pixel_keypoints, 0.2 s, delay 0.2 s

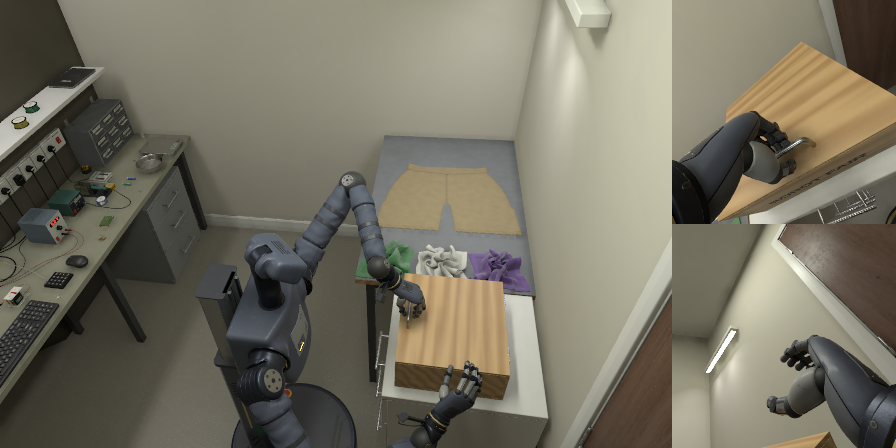R 345 403 1390, 32 -78 53, 48 -35 -80, 57, tips 15 11 124, 21 83 125, 4 83 125, -12 84 122, -28 86 109. L 247 299 1662, 7 75 66, -98 -7 18, 17, tips 15 -30 125, 21 -62 125, 4 -62 125, -12 -63 122, -28 -66 110. Base. Camera 1517, -7 -74 -67

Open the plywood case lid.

R613776500611715502632711498t500499500i500499500m500500500r500500500l500500500 L573597500569631499576633501t499492500i500508500m500508500r500508500l500510500 B500500500
